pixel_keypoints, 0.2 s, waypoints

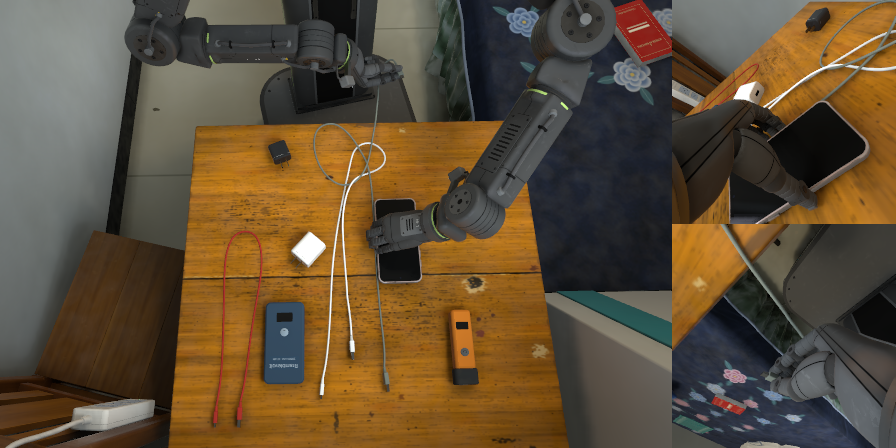R 123 -313 1029, 97 -14 17, -13 26 96, 1, tips 11 33 105, 20 45 106, 6 48 105, -9 36 47, -18 35 42. L 112 17 932, -1 26 97, 100 -3 1, 75, tips 13 6 105, 18 -80 105, 4 -82 105, -11 -82 102, -23 -76 91. Base. Camera 1551, 0 -34 -94

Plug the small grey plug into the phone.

R502279499560269503558274497t504520492i498489496m499493497r500500500l500500500 L567488501580512501537513502t502453497i499525499m500514500r500506501l500502501 B500500501
